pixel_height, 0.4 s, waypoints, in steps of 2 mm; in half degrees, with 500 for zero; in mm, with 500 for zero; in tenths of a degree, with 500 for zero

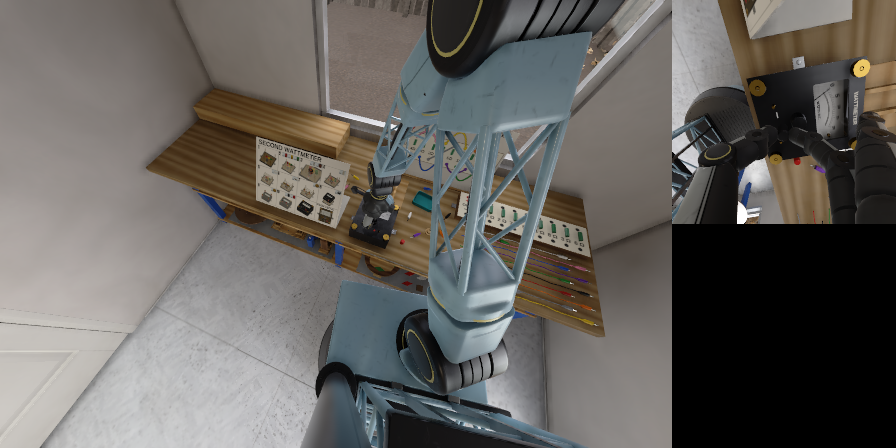R 147 774 458, 3 100 3, 58 -4 81, 12, tips 0 -20 176, 30 105 172, 0 16 178, -30 100 175. Base. Camera 1661, 0 87 49, 100 0 0

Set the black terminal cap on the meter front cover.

R364220439499489501488t500509497i500504497m500486494r500500500 B500500500
